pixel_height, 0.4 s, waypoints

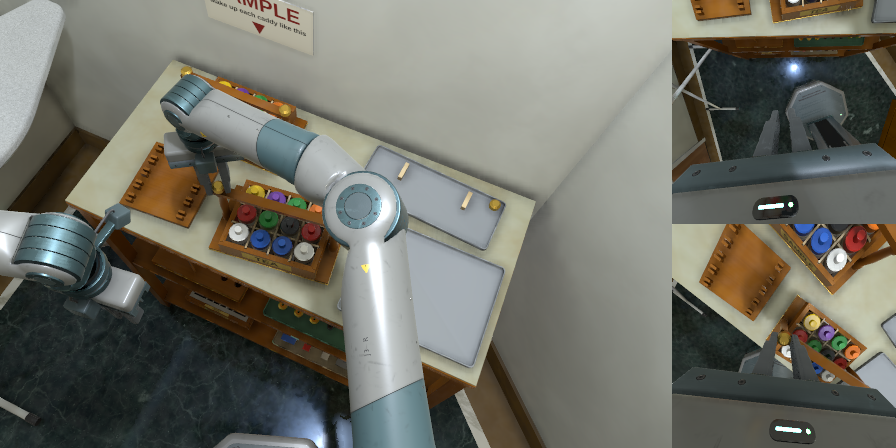R -202 934 522, 0 100 0, 99 0 17, 24. L -303 840 238, 0 100 0, 96 0 -29, 17. Base. Camera 1087, 3 90 43, 100 -3 0

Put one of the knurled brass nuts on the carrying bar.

R216185153500607500476 L127311247 B500500500
